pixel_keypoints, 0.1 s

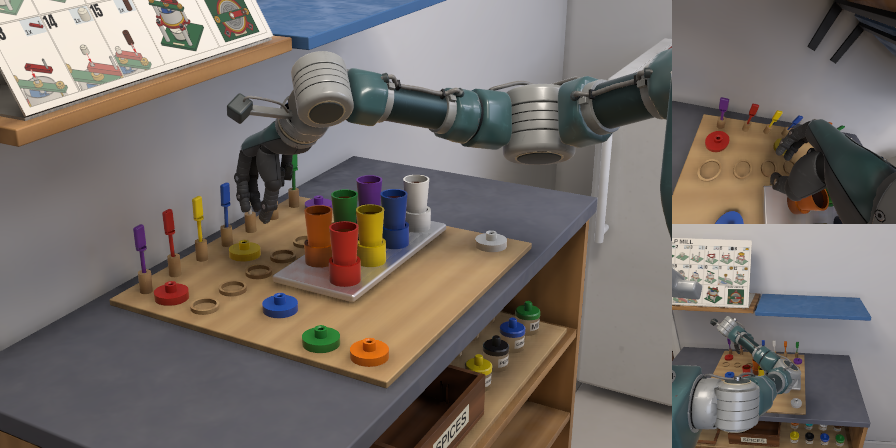R -107 -23 1333, -12 92 37, -51 -38 77, 25, tips 15 26 124, 24 66 126, 6 67 125, -10 40 66, -21 39 59. Base. Camera 613, -2 -92 -38

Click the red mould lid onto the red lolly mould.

R398385496395519496386501495t500504499i500499499m500499500r499500500l500500500
